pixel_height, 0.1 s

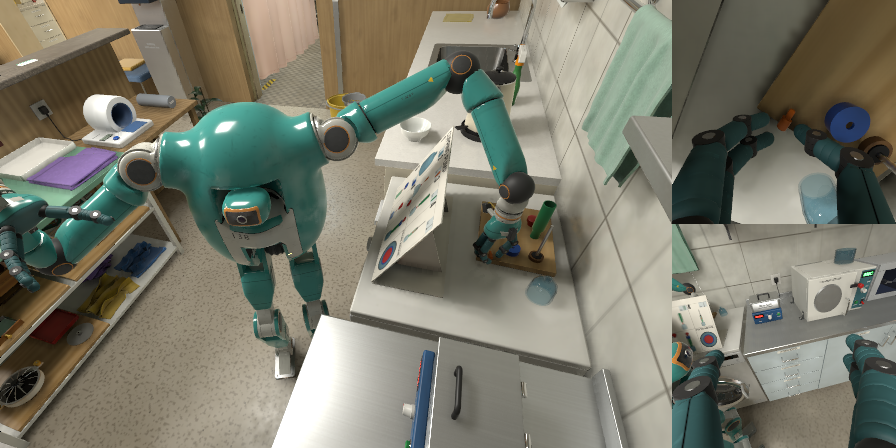R -492 405 389, 83 37 -41, -47 6 -88, 126, tips 0 -75 146, 12 74 147, -12 74 147. L 379 739 606, 2 100 0, 98 -2 22, 23, tips 0 19 145, 12 -24 147, -12 -18 146. Base. Camera 777, -5 70 72, 100 7 0

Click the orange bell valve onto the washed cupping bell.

R067247372 L493252048500500500499t500500500i500502500m500500500 B500500500
